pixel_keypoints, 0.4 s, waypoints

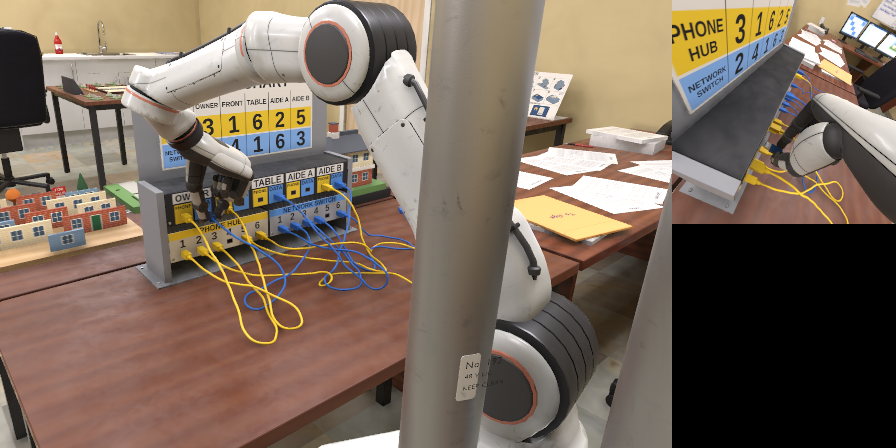R -246 -26 1047, -19 84 51, 76 -20 61, 3, tips 23 47 178, 23 77 178, 9 65 89, -14 62 79, -31 60 72. Base. Camera 508, 2 -93 -36

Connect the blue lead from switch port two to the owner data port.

R381398506373479507380476504t501513497i502487495m500499500r500500500l500500500 B500500500
